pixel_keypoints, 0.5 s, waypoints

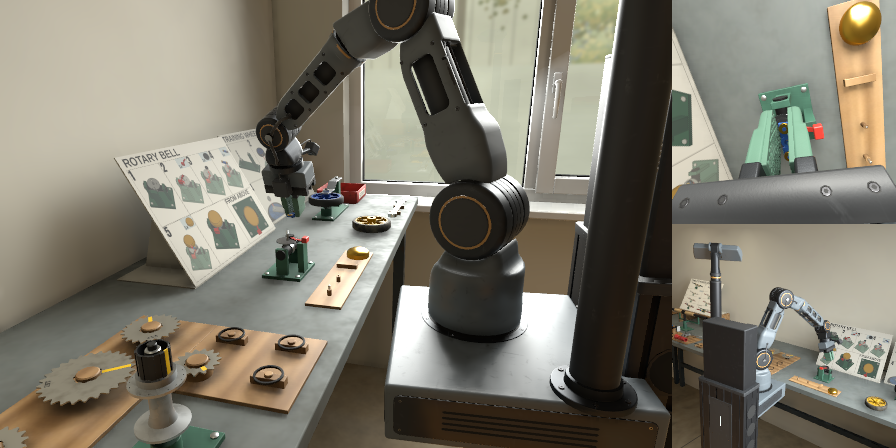R -90 -36 991, 11 80 59, 95 9 -31, 11. Base. Camera 1206, -2 -96 -28

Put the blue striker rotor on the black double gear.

R441406473445479474455480477 B504500471
